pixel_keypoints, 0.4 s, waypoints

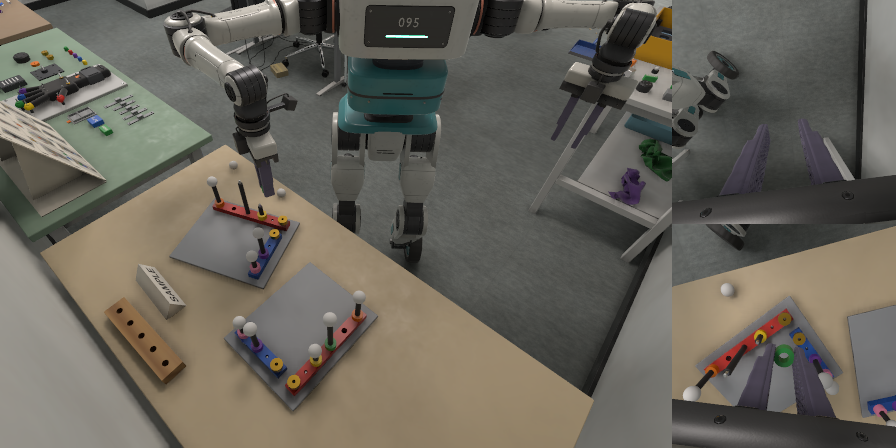R -164 -88 886, 0 64 77, 43 69 -58, 23. L 564 -210 920, 0 63 77, 78 49 -40, 37. Base. Camera 804, 0 -63 -77

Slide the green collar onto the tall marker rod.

R392360526401415521405428526 L753305500739378500716364500 B500500500
